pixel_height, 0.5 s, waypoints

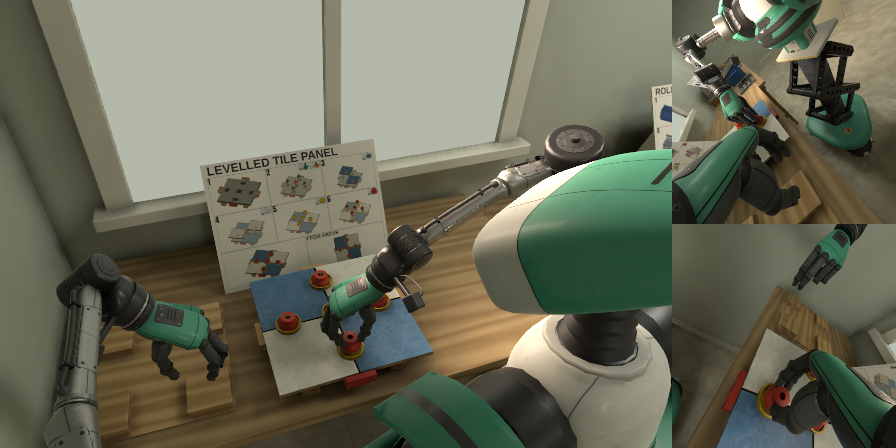R 24 708 589, 1 100 0, -99 1 -14, 22, tips 15 26 124, 24 62 125, 7 65 125, -10 43 56, -22 42 51. L -231 641 465, -1 100 1, -99 -1 -14, 42, tips 15 -18 124, 24 -75 126, 6 -75 125, -10 -40 66, -21 -39 60. Base. Camera 798, 0 60 80, 100 0 0

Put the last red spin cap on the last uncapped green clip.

R349336088500612500485t502517496i499493498m500490497r500500500l501499501 L192370157500500500499t499500500i500500500r500499499l500500500 B500500500
